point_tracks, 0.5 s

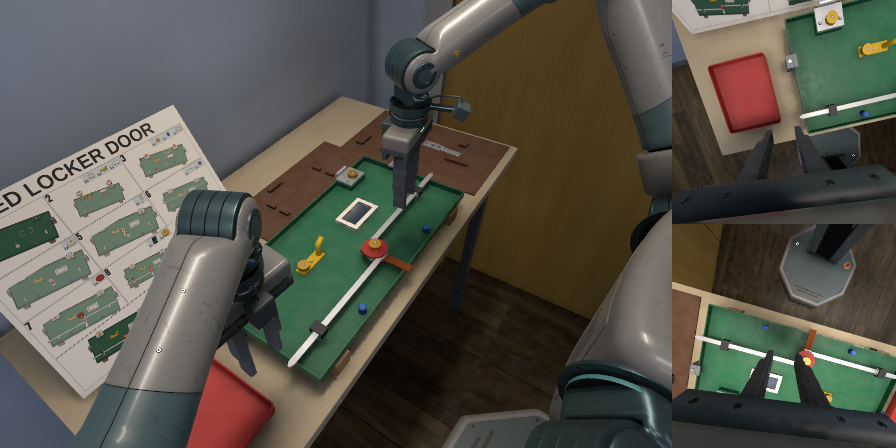R 135 -59 848, 6 73 68, -47 62 -62, 38. L -109 188 622, 5 72 69, 65 -54 53, 40. Camera 686, -5 -73 -69
0: (406.8, 141.5, 0.766)
1: (408.7, 185.1, 0.866)
2: (397.8, 202.1, 0.830)
10: (244.3, 303.4, 0.540)
11: (275.0, 338.6, 0.638)
12: (244.5, 367.5, 0.606)

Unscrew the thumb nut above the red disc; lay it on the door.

0: (381.9, 170.6, 0.771)
1: (394.8, 220.5, 0.849)
2: (365.7, 218.4, 0.858)
10: (244.4, 303.2, 0.540)
11: (275.0, 338.6, 0.638)
12: (244.5, 367.4, 0.606)
